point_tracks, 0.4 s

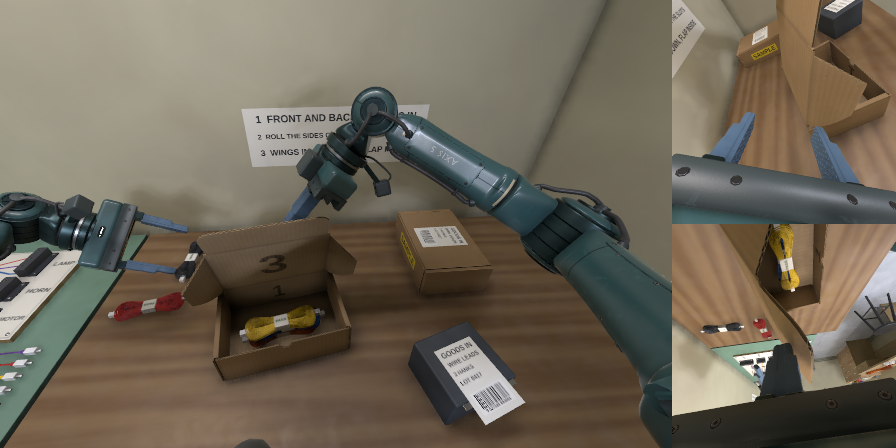R -72 -6 468, -62 72 33, 26 58 -78, 0. L -296 46 521, 84 26 48, -11 94 -32, 67. Base. Camera 536, 0 -80 -60
0: (336.0, 162.1, 0.429)
1: (290.3, 216.0, 0.476)
2: (292.0, 222.9, 0.460)
10: (92.3, 231.7, 0.464)
11: (166.5, 271.6, 0.507)
12: (180.6, 225.6, 0.535)
base: (0.000, 0.000, 0.000)

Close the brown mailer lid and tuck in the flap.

0: (335.7, 189.4, 0.459)
1: (293.0, 237.9, 0.506)
2: (294.7, 245.0, 0.490)
10: (92.1, 231.4, 0.464)
11: (166.4, 271.4, 0.507)
12: (180.4, 225.4, 0.535)
